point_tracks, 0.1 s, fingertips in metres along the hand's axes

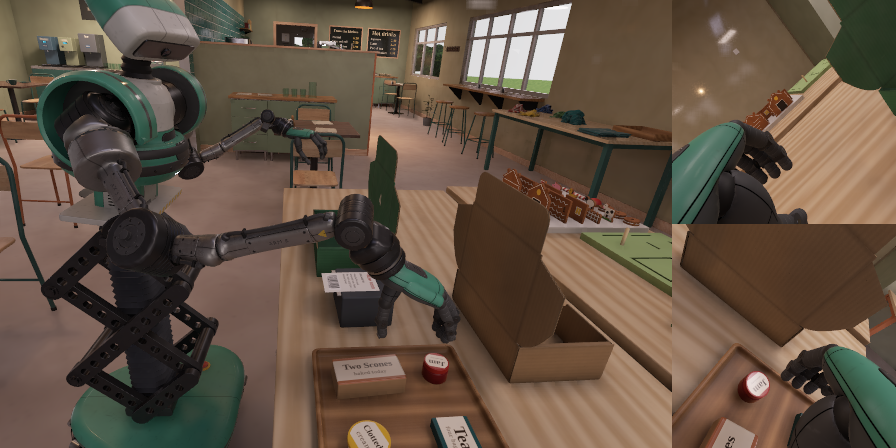R 120 167 626, -3 92 39, 99 -3 15, 78, tips 15 0 124, 21 93 125, 4 93 125, -12 94 122, -27 94 107. L -76 -236 1415, 41 88 24, -88 30 38, 40, tips 15 -19 124, 21 -74 125, 4 -74 125, -13 -75 121, -28 -77 109. Base. Camera 1315, 5 -92 -39
0: (418.5, 261.1, 0.580)
1: (380.2, 329.5, 0.619)
2: (438.7, 325.3, 0.634)
3 thumb: (0.015, 0.000, 0.124)
4 index: (0.021, 0.093, 0.125)
5 middle: (0.004, 0.093, 0.125)
6 ring: (-0.012, 0.094, 0.122)
7 little: (-0.027, 0.094, 0.107)
10: (299.6, 126.3, 1.386)
11: (306.8, 160.6, 1.426)
12: (321.0, 154.5, 1.404)
13 thumb: (0.015, -0.019, 0.124)
14 index: (0.021, -0.074, 0.125)
15 middle: (0.004, -0.074, 0.125)
16 ring: (-0.013, -0.075, 0.121)
17 little: (-0.028, -0.077, 0.109)
base: (0.000, 0.000, 0.000)

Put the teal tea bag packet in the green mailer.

0: (422.8, 260.8, 0.588)
1: (383.1, 327.0, 0.629)
2: (441.4, 325.1, 0.641)
7 little: (-0.027, 0.095, 0.107)
10: (299.7, 126.3, 1.385)
11: (306.9, 160.5, 1.426)
12: (321.0, 154.5, 1.403)
13 thumb: (0.015, -0.020, 0.124)
15 middle: (0.004, -0.075, 0.125)
